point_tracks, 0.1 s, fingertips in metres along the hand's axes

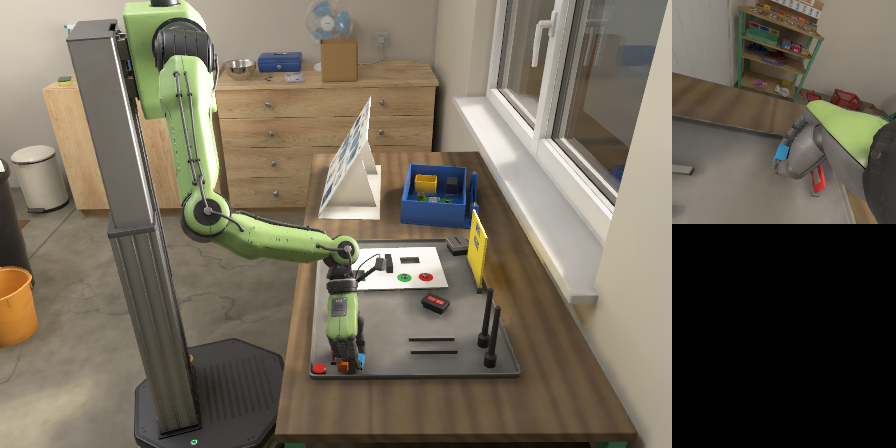R 48 277 1127, 28 87 40, -27 47 -84, 13, tips 15 26 124, 15 65 126, 6 43 74, -10 40 66. Base. Camera 825, -2 -87 -49
0: (342.5, 309.9, 1.079)
1: (360.2, 351.3, 1.141)
2: (356.5, 362.1, 1.113)
3 thumb: (0.015, 0.026, 0.124)
4 index: (0.015, 0.065, 0.126)
5 middle: (0.006, 0.043, 0.074)
6 ring: (-0.010, 0.040, 0.066)
base: (0.000, 0.000, 0.000)

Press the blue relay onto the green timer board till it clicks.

0: (342.5, 309.5, 1.079)
1: (360.1, 351.7, 1.139)
2: (356.7, 361.2, 1.115)
3 thumb: (0.015, 0.029, 0.124)
4 index: (0.016, 0.061, 0.124)
